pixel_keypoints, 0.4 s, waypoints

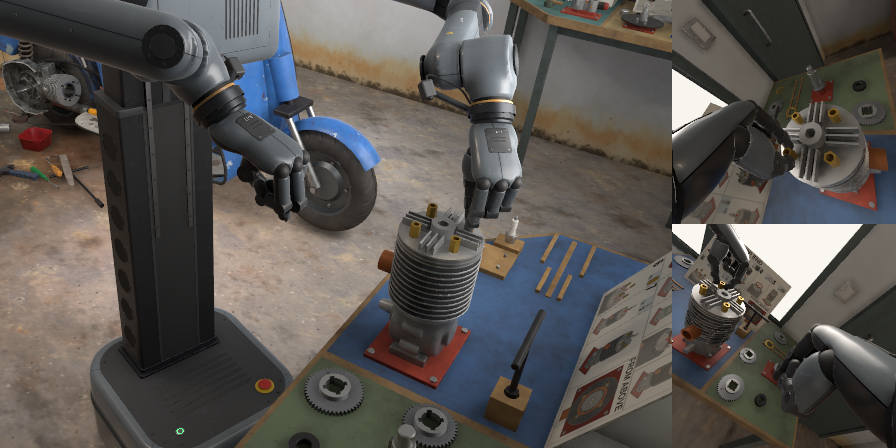R -68 -14 848, 4 87 50, 89 20 -42, 0, tips 24 44 81, 23 47 124, 6 44 75, -13 41 67. L 197 -8 979, -9 82 56, -14 -57 81, 0, tips 16 -35 123, 24 -58 125, 6 -45 64, -13 -42 57. Base. Camera 755, 9 -83 -55

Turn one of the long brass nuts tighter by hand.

R437347500t499500499i500500500m500499500r500500500 L654381499636486499634496499t504476491i498522490m500500500r500500500 B500500500
